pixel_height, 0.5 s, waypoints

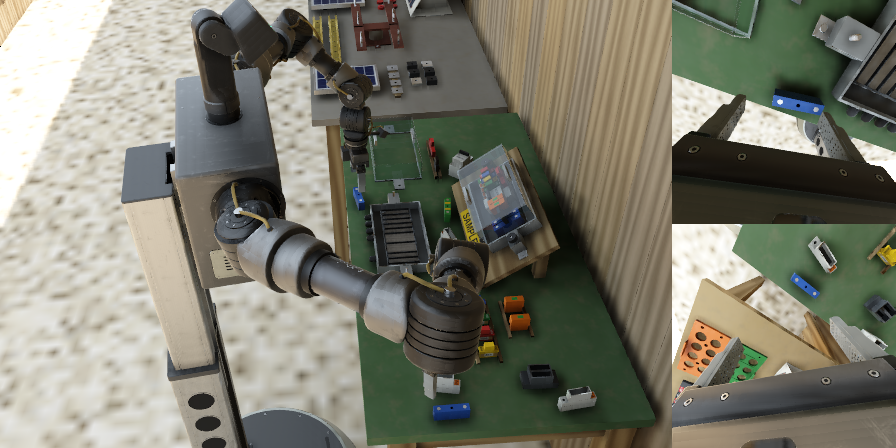R 155 1101 853, 0 100 0, 63 0 78, 110. L -2 1255 1689, 0 100 0, 20 0 -98, 92. Base. Camera 1329, -3 65 76, 100 5 0

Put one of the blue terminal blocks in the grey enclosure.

R447370228 L357184066500500500500 B500500500
